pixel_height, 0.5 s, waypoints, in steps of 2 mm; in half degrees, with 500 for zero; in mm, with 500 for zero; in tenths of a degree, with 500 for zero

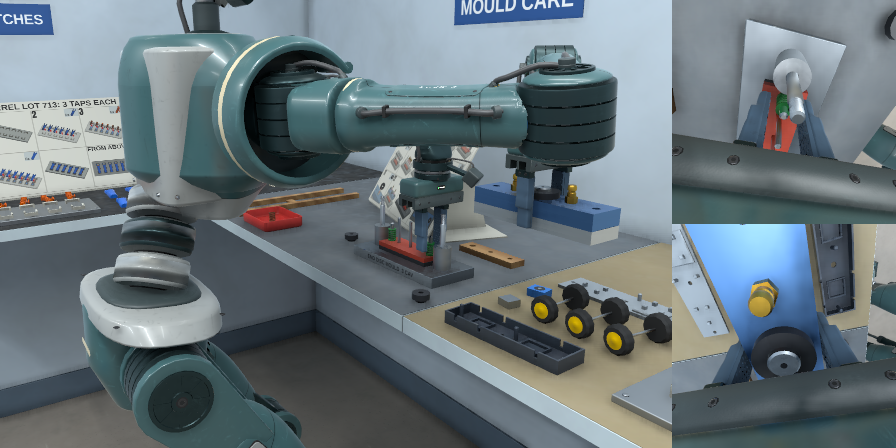R 295 237 886, -1 100 0, -85 0 -53, 58. L 165 338 1090, -1 100 1, -85 0 -53, 28. Base. Camera 1178, 0 27 96, 100 2 0

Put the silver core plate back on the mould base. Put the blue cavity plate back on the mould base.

R531207475500500500490 L426195461500494500514
